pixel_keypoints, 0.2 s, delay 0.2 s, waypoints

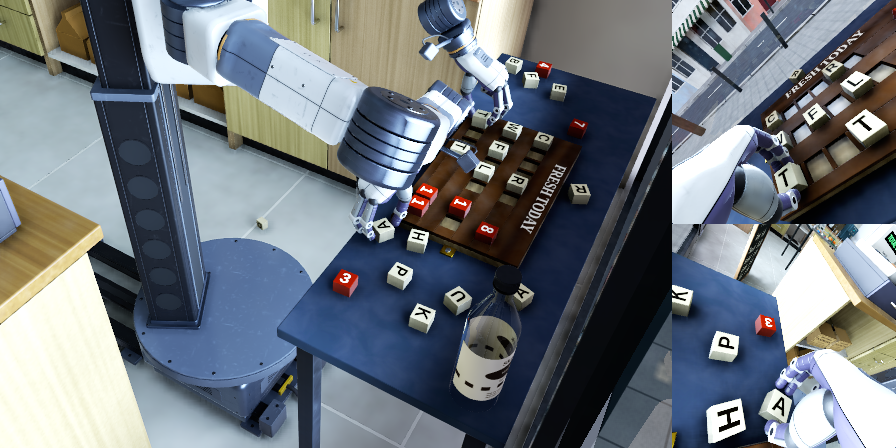R 79 1 1159, -3 72 70, -88 32 -36, 38, tips 15 20 124, 24 74 125, 6 73 125, -10 40 66, -21 39 59. L 296 -223 1378, 6 71 70, -86 -31 39, 25, tips 15 -28 124, 24 -69 125, 6 -69 125, -10 -43 56, -22 -41 51. Base. Camera 1588, 3 -72 -69

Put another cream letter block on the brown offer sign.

R550420501560493502529510501t500499500m500500500r500500500l501500499 L651269497636338499651345504t502482495i499509498m499508498r500501501l501501501 B500500500
